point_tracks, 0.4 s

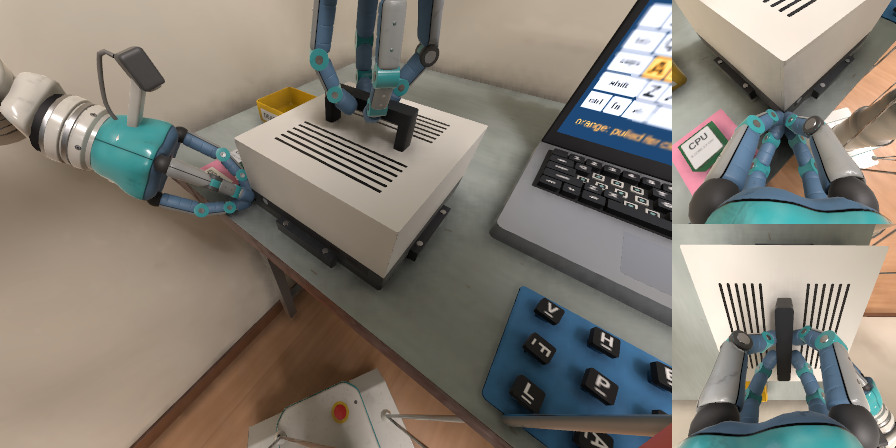R 29 -111 217, 0 64 77, -100 7 -6, 19, tips 0 -16 123, 17 0 122, 0 16 122, -16 0 122. L -111 -36 288, 81 31 49, 47 14 -87, 0, tips 0 6 124, 7 0 124, 0 -6 124, -7 0 124. Base. Head -21 50. Camera 1065, 0 -64 -77
0: (392.5, -143.4, 0.125)
1: (389.3, 97.5, 0.219)
2: (346.0, 99.2, 0.216)
3: (0.000, -0.016, 0.123)
4: (0.017, 0.000, 0.122)
5: (0.000, 0.016, 0.122)
6: (-0.016, 0.000, 0.122)
10: (112.3, 144.9, 0.229)
11: (241.8, 193.2, 0.279)
12: (239.6, 192.5, 0.296)
13: (0.000, 0.006, 0.124)
14: (0.007, 0.000, 0.124)
15: (0.000, -0.006, 0.124)
16: (-0.007, 0.000, 0.124)
base: (0.000, 0.000, 0.000)
head: (-0.372, 0.873)

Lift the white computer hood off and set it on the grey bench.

0: (396.6, -164.7, 0.121)
1: (381.5, 90.9, 0.214)
2: (356.4, 91.8, 0.212)
3: (0.000, 0.019, 0.093)
4: (-0.025, 0.000, 0.079)
5: (0.000, -0.026, 0.077)
6: (0.026, 0.000, 0.078)
10: (124.4, 147.3, 0.233)
11: (250.5, 193.9, 0.282)
12: (247.8, 193.2, 0.300)
13: (0.000, -0.031, 0.085)
14: (-0.038, 0.000, 0.063)
15: (0.000, 0.039, 0.064)
16: (0.038, 0.000, 0.064)
